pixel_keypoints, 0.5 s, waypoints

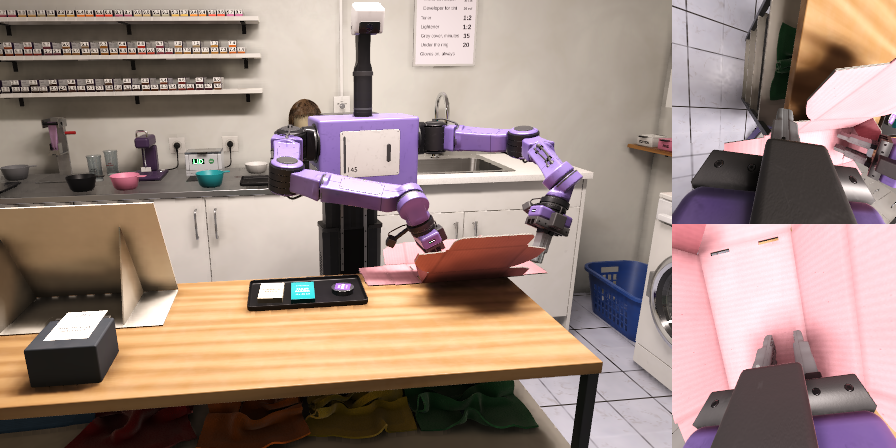R 276 120 1367, 43 84 31, 15 27 -95, 28. L 500 84 1300, -34 94 -7, -92 -35 -19, 0. Base. Camera 1384, -1 -96 -28

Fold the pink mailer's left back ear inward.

R586515502600565505607577499 L700502528684566526691570526 B500500500
